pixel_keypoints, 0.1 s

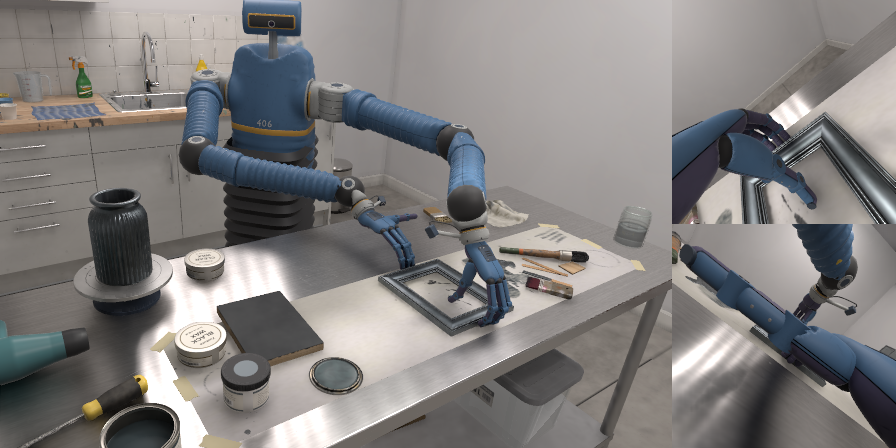R 156 103 1374, 27 96 12, 50 -3 -87, 76, tips 143 16 43, 23 108 143, 6 107 143, -11 110 138. L 295 190 1141, -19 90 40, -57 -43 70, 80, tips 15 8 142, 23 -87 142, 6 -87 142, -11 -89 138. Camera 647, 6 -91 -42

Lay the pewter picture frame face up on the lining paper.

R543484504543547507567549502t500500500i500503499m500504499r500502499 L651552490615601496656644484t500510500i500487500m501490500r500487500
